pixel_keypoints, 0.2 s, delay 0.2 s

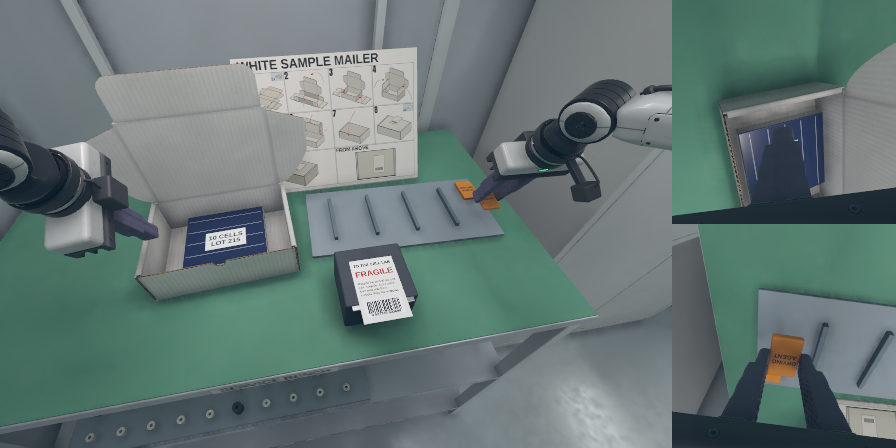R 317 -61 629, -5 31 95, -99 9 -8, 34. L -313 13 503, -2 30 95, -26 -92 28, 0. Base. Head 0 48. Camera 1370, 0 -67 -74

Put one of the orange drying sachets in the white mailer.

R639403451622449459600450461 L259472501 B500500500
